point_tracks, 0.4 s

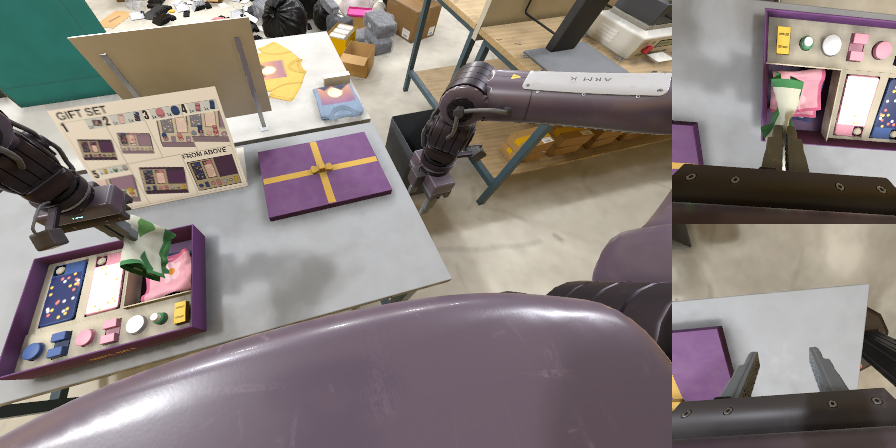R 210 -63 644, 0 50 87, 26 84 -48, 59. L -417 22 507, 0 49 87, -97 22 -13, 3. Base. Head -14 60. Camera 687, 0 -50 -87
0: (433.3, 165.1, 0.540)
1: (411.2, 186.2, 0.663)
2: (424.1, 210.6, 0.625)
10: (72.9, 199.6, 0.402)
11: (120.7, 235.4, 0.505)
12: (133.1, 232.7, 0.508)
base: (0.000, 0.000, 0.000)
head: (-0.246, 1.048)

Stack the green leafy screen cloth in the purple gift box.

0: (433.4, 165.1, 0.540)
1: (411.2, 186.2, 0.663)
2: (424.1, 210.6, 0.625)
10: (65.7, 206.3, 0.410)
11: (114.8, 240.1, 0.513)
12: (125.5, 237.8, 0.515)
